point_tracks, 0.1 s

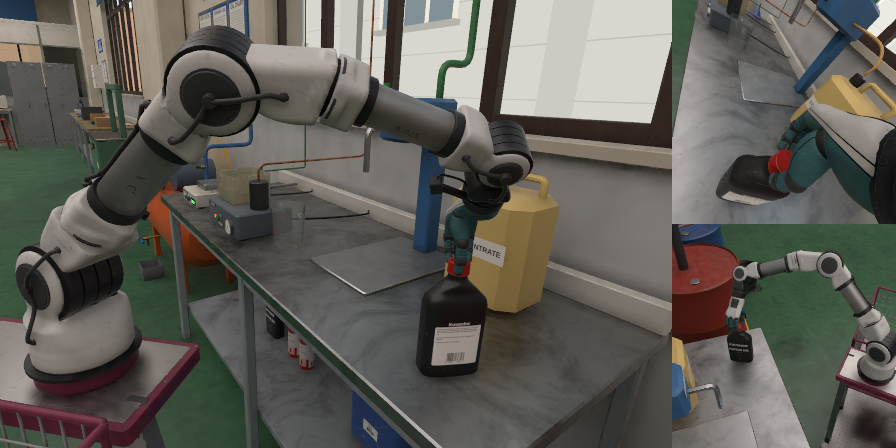R 214 66 728, -2 95 30, 8 -30 95, 36, tips 15 19 124, 21 68 125, 4 72 125, -13 66 122. Camera 508, 3 -95 -31
0: (462.2, 195.0, 0.692)
1: (457.6, 266.2, 0.702)
2: (451.3, 254.2, 0.755)
3: (0.015, 0.019, 0.124)
4: (0.021, 0.068, 0.125)
5: (0.004, 0.072, 0.125)
6: (-0.013, 0.066, 0.122)

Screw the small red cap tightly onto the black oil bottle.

0: (462.0, 195.5, 0.692)
1: (457.1, 266.5, 0.703)
2: (451.1, 254.7, 0.754)
3: (0.015, 0.020, 0.124)
4: (0.021, 0.064, 0.125)
6: (-0.013, 0.061, 0.122)
